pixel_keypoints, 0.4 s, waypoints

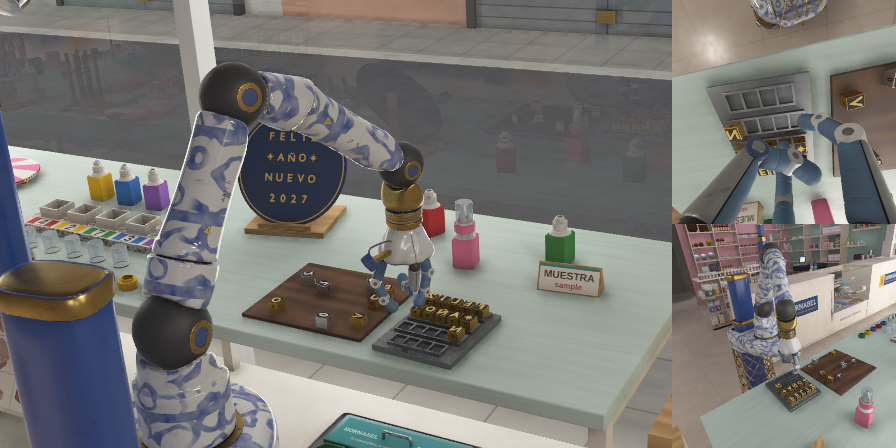R 123 135 1874, 8 91 40, -29 -37 88, 35, tips 0 28 103, 23 13 147, -20 11 147. Base. Camera 938, -9 -92 -39

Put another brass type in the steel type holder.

R520520522521625523530605519t500500499i500500500m500500500 B501500500
